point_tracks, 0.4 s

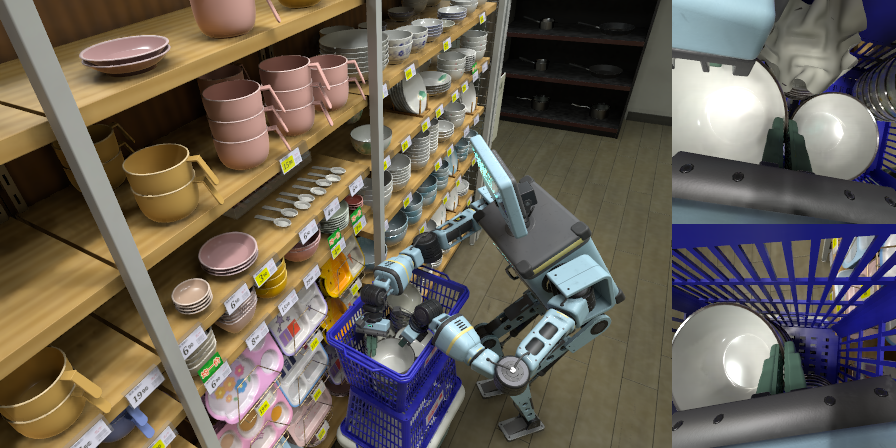R 126 452 1634, -2 99 16, -93 -8 37, 4. L 240 424 1658, -30 66 69, 60 -43 67, 4. Camera 2113, -7 -80 -59
0: (371.9, 318.7, 1.614)
1: (374.1, 351.8, 1.629)
2: (367.5, 350.5, 1.638)
10: (416.2, 324.3, 1.575)
11: (403.8, 339.3, 1.666)
12: (400.4, 343.4, 1.650)

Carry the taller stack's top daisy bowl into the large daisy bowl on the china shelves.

0: (374.2, 305.0, 1.584)
1: (374.1, 338.8, 1.599)
2: (368.8, 337.4, 1.608)
10: (418.8, 313.3, 1.534)
11: (406.1, 328.7, 1.626)
12: (402.7, 331.7, 1.614)
